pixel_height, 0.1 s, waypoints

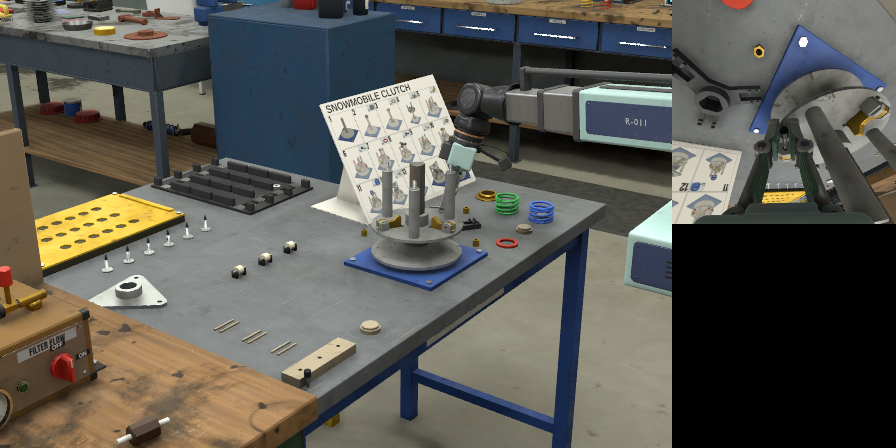R 223 692 1886, -29 95 -9, -16 -14 -98, 11. Base. Camera 795, -1 36 93, 100 2 0

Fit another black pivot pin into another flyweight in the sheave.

R444202104500500500489 B500500500
